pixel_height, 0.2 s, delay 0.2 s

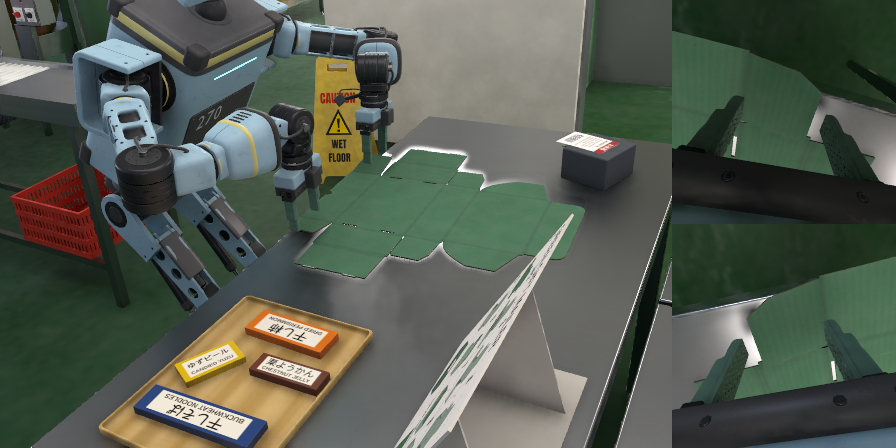R -121 672 1280, 3 100 6, 47 -7 88, 75. L 42 672 1583, -3 100 -6, 46 6 88, 75. Base. Camera 710, -4 48 88, 100 8 0

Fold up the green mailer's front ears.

R307222016500500500500 L374161017500500500500 B500500500
